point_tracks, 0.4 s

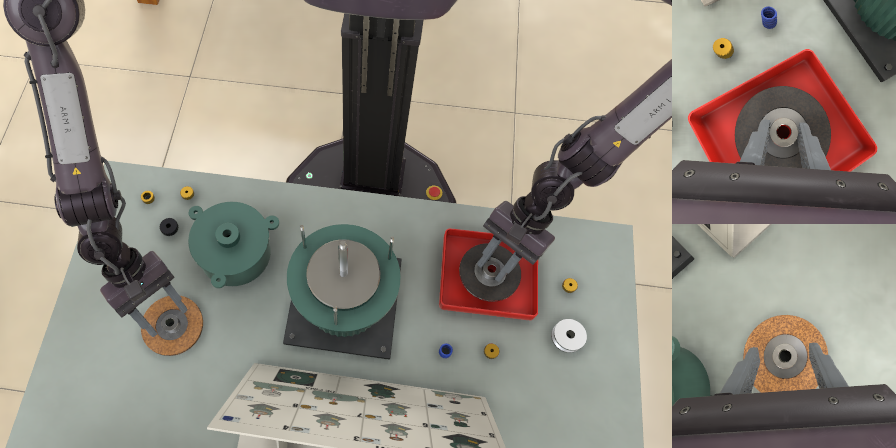R -311 171 1176, 35 70 62, -75 60 -26, 57. L 294 81 1206, -33 70 63, -73 -62 31, 31. Base. Camera 1178, -2 -43 -90
0: (128.9, 273.3, 1.101)
1: (181.8, 303.1, 1.186)
2: (147.2, 330.0, 1.165)
10: (524.9, 221.4, 1.130)
11: (481.0, 257.7, 1.214)
12: (502.9, 275.2, 1.198)
base: (0.000, 0.000, 0.000)

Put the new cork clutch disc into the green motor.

0: (133.4, 277.2, 1.122)
1: (177.1, 312.4, 1.202)
2: (158.6, 326.8, 1.190)
10: (522.3, 225.8, 1.148)
11: (476.1, 258.9, 1.234)
12: (504.0, 281.2, 1.214)
